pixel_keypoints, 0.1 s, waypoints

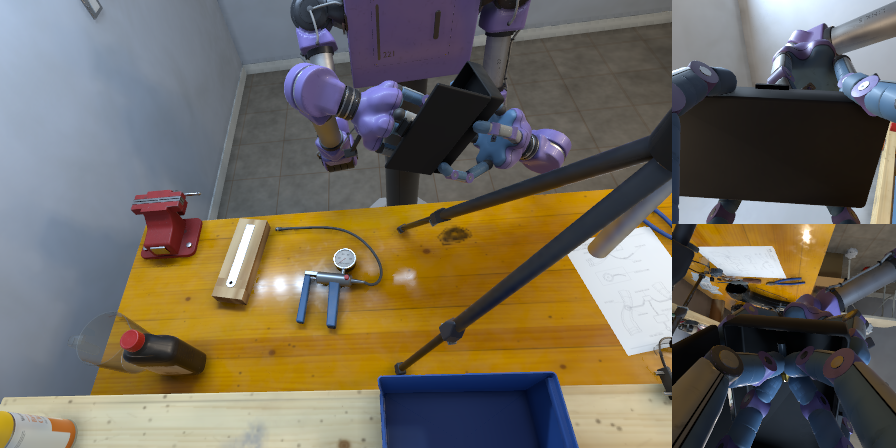R 204 -176 755, 93 27 25, 30 -95 -7, 9, tips 0 -12 177, 11 1 177, 2 17 178, -15 -2 178. L 233 -193 736, -91 -11 -40, -37 -20 91, 142, tips 0 82 179, 78 10 180, -4 -79 180, -81 -8 179. Camera 895, -14 -53 -84

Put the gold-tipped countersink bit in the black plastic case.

R546340500594385501601353499t500488502i513499502m498506501r491502501 L660371498593355491642351508t499481499i471490497m507531497r534506497
